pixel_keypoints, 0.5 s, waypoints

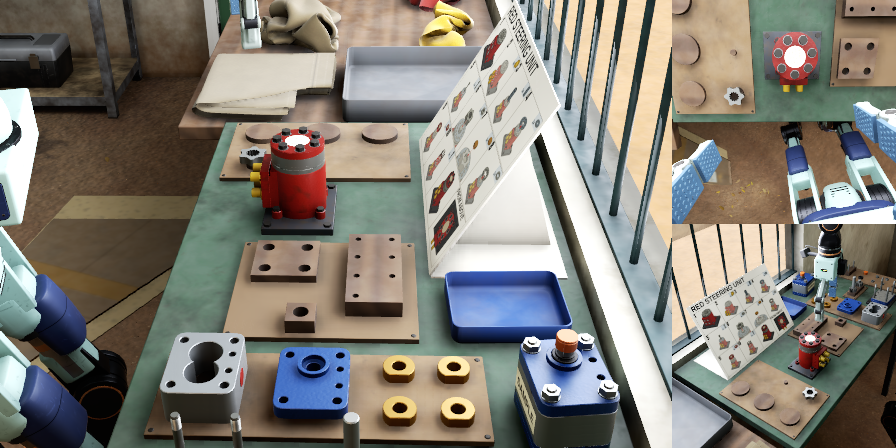R -130 -278 1220, 2 85 53, 21 52 -83, 138. Base. Camera 1527, -2 -85 -53

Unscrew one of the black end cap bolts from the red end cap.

R436124505464216484417251528 B500500500
